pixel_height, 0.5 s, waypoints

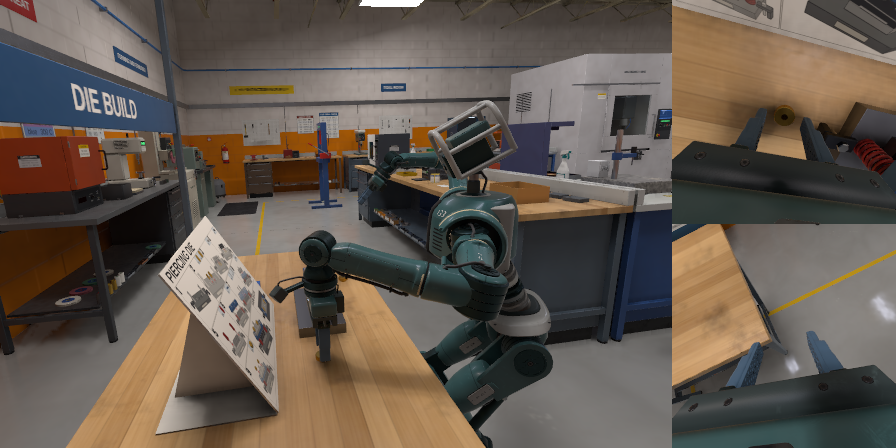R 97 260 1522, -63 77 6, 9 -1 100, 62. L -43 414 674, 0 100 0, -17 0 98, 48. Base. Camera 445, -1 23 97, 100 4 0

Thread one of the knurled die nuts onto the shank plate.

R361199186 L322352016500500500500 B500500500
